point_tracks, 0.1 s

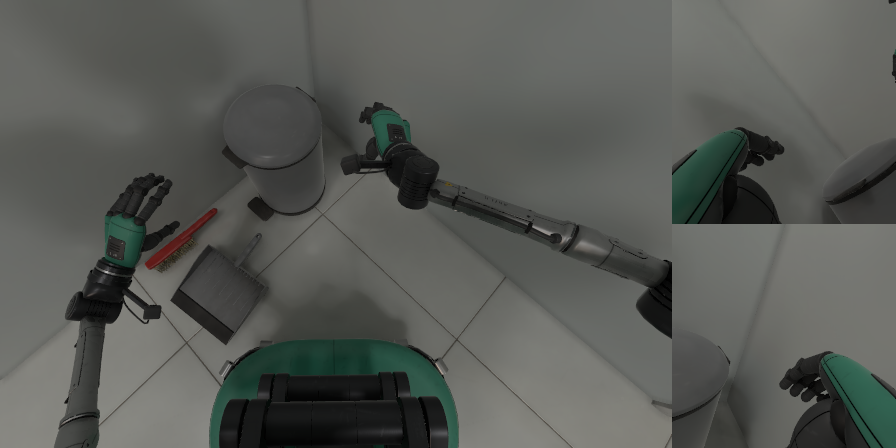R 60 -183 602, -30 -8 95, 8 -99 -6, 66, tips 15 6 125, 21 87 125, 4 87 125, -12 88 122, -27 89 109. L -340 -37 574, 31 -63 71, -21 69 70, 96, tips 15 12 123, 21 -104 125, 4 -106 125, -13 -106 122, -27 -102 103. Camera 960, 1 -31 -95
0: (390.2, 123.2, 0.488)
1: (361.4, 157.8, 0.605)
2: (364.9, 117.1, 0.600)
3: (0.015, 0.006, 0.125)
4: (0.021, 0.087, 0.125)
5: (0.004, 0.087, 0.125)
6: (-0.012, 0.088, 0.122)
7: (-0.027, 0.089, 0.109)
10: (118.0, 245.4, 0.489)
11: (173.7, 224.3, 0.615)
12: (162.2, 182.6, 0.534)
13: (0.015, 0.012, 0.123)
14: (0.021, -0.104, 0.125)
15: (0.004, -0.106, 0.125)
16: (-0.013, -0.106, 0.122)
17: (-0.027, -0.102, 0.103)

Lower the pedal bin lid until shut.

0: (390.1, 123.2, 0.488)
1: (361.3, 157.9, 0.605)
2: (364.8, 117.0, 0.600)
4: (0.021, 0.088, 0.126)
5: (0.004, 0.088, 0.125)
7: (-0.027, 0.090, 0.109)
10: (114.6, 247.0, 0.485)
11: (171.9, 225.6, 0.611)
12: (159.9, 183.8, 0.530)
14: (0.021, -0.106, 0.124)
15: (0.004, -0.107, 0.125)
16: (-0.013, -0.107, 0.122)
17: (-0.028, -0.105, 0.102)
